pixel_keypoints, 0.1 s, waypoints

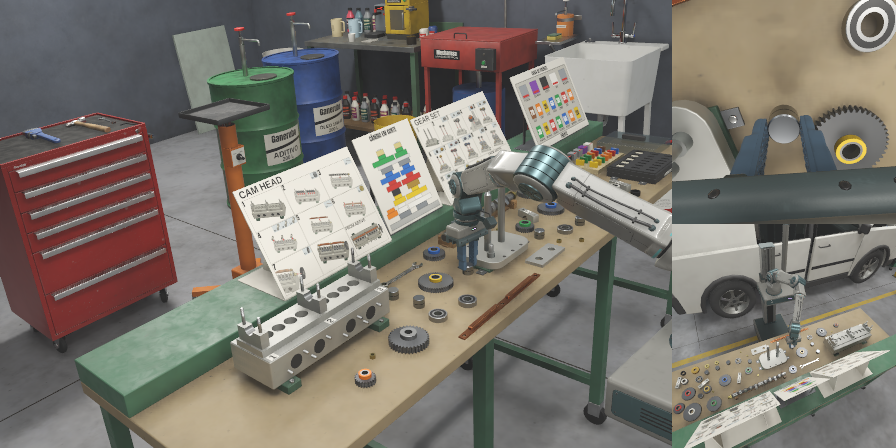R 352 104 1826, 9 92 39, -80 30 -53, 29. Base. Camera 906, -9 -91 -40

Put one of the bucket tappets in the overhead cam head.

R629476492632536488627540496
